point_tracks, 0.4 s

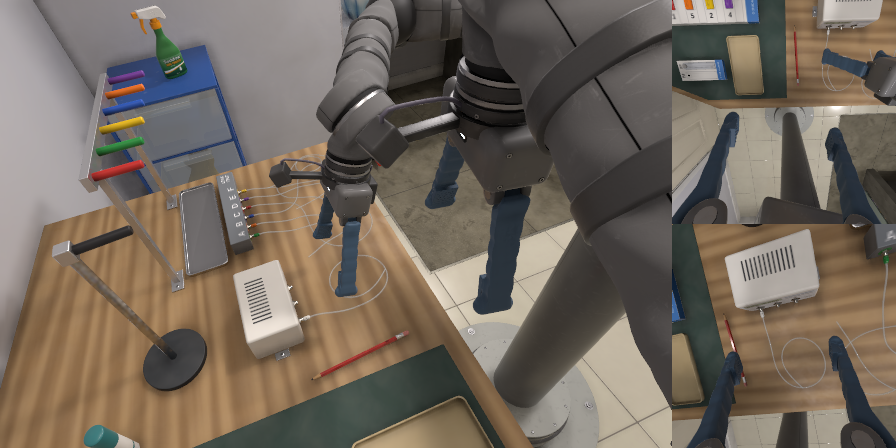R -4 57 611, -12 80 59, -29 -60 75, 124. L 132 20 381, 10 67 74, -16 -72 68, 124. Camera 586, -10 -67 -74
0: (341.7, 197.0, 0.540)
1: (346.1, 289.4, 0.557)
2: (321.3, 230.9, 0.665)
10: (486.4, 147.6, 0.293)
11: (438.7, 196.1, 0.430)
12: (493.9, 302.9, 0.333)

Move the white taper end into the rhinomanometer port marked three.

0: (328.5, 220.6, 0.552)
1: (331.0, 311.3, 0.566)
2: (307.5, 251.4, 0.674)
10: (486.4, 147.9, 0.293)
11: (438.7, 196.1, 0.430)
12: (493.9, 303.1, 0.333)
